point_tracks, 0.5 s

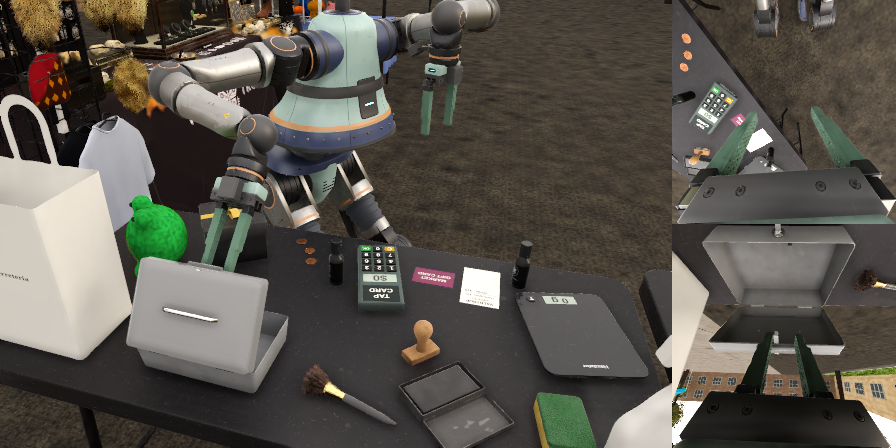R -189 63 828, -24 94 -22, 93 16 -34, 31. L 230 -228 1175, 0 87 50, 69 -36 63, 80. Camera 645, 0 -87 -50
0: (238.7, 192.5, 0.855)
1: (204.0, 259.0, 0.837)
2: (231.2, 264.9, 0.820)
10: (441.4, 69.6, 1.115)
11: (448.0, 118.0, 1.206)
12: (423.2, 128.4, 1.143)

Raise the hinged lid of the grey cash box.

0: (230.0, 193.5, 0.829)
1: (196.3, 262.7, 0.810)
2: (219.2, 267.8, 0.796)
10: (441.5, 69.6, 1.115)
11: (448.0, 118.1, 1.206)
12: (423.2, 128.5, 1.143)
